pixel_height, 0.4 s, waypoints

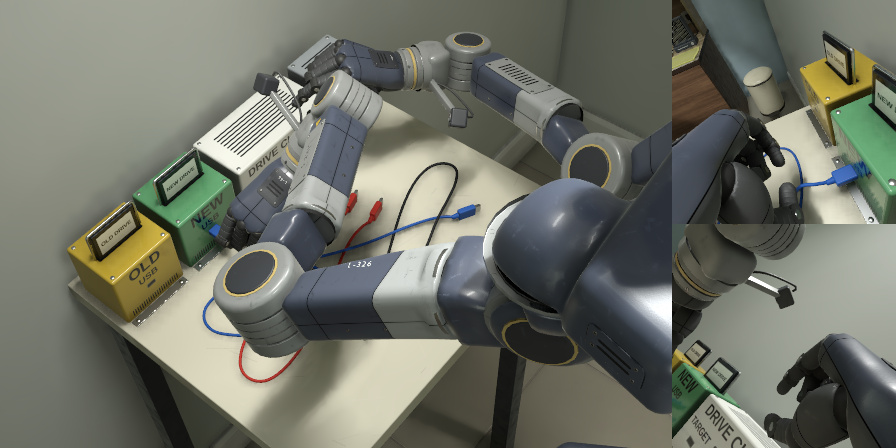R -110 968 979, -87 46 -19, -43 -88 -20, 11, tips 15 28 125, 15 65 126, 6 43 74, -10 40 66, -22 39 59. L -198 1029 807, -32 94 13, 63 11 77, 8, tips 18 -30 107, 18 -64 108, 7 -43 74, -10 -40 66, -21 -39 59. Base. Camera 1112, -6 78 62, 100 7 0

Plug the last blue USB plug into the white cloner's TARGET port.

R340119131481540469501t500500500i500500500m500500500r500500500l500500499 L246233086500500500500t500500500i500499500m500500500r500500500l500500500 B500500500
